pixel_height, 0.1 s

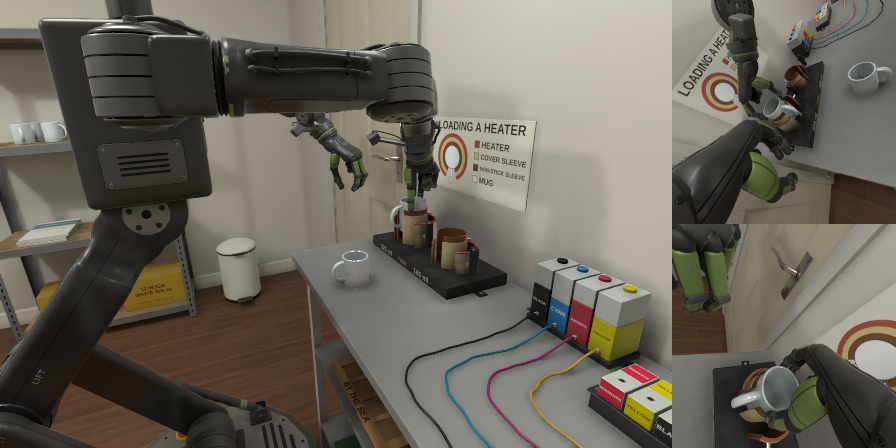R 187 262 913, -3 100 2, 36 -1 93, 60, tips 15 9 124, 24 84 126, 6 83 125, -10 43 56, -22 42 51. L 22 231 999, 5 99 9, -88 0 48, 27, tips 15 -27 124, 23 -68 125, 6 -69 125, -10 -40 65, -21 -39 59. Base. Camera 394, -2 32 95, 100 5 0

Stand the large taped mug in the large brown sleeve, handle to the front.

R413200133500500500485t501520498i499489499m500491498r500500500l500500500 L347188156504536497503t500501501i500498501m500499500r499500500l500500501 B500500500
